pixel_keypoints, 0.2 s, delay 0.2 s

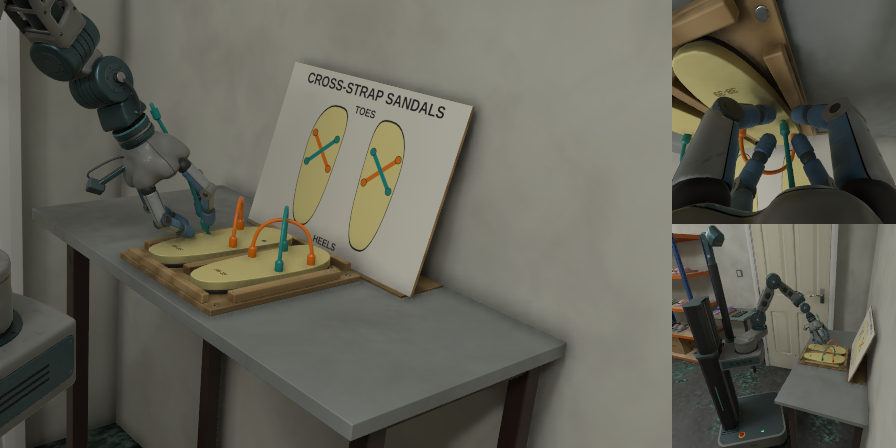R -231 -9 1389, 44 76 48, 30 -62 72, 33, tips 0 -26 157, 25 0 157, 0 27 158, -27 0 158. Base. Camera 490, 10 -95 -30

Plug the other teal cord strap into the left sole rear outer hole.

R317402500349508499365475501t500499500i503500500m500501499r498500499 B500500500
